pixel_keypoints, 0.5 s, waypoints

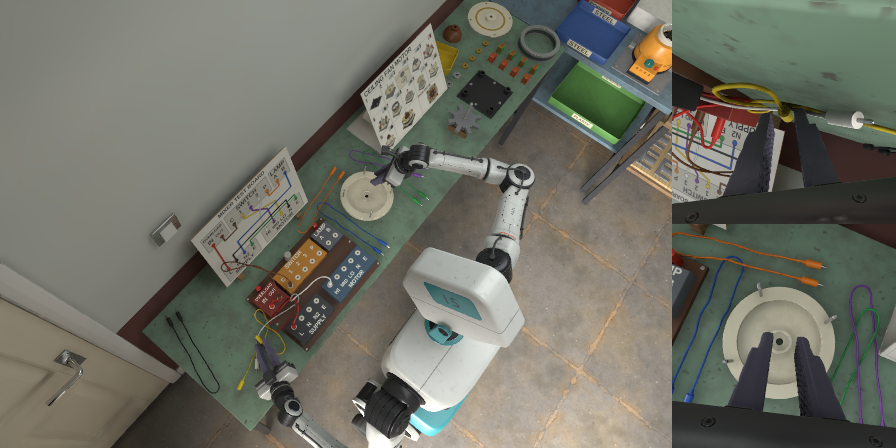R 139 -157 1868, -43 18 89, 41 -83 37, 23. L -240 394 1776, -41 -62 67, -74 65 16, 22. Base. Camera 1825, 5 -39 -92

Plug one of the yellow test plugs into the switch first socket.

R557416501537438501542423501 L438722504424681504429676506 B500500500
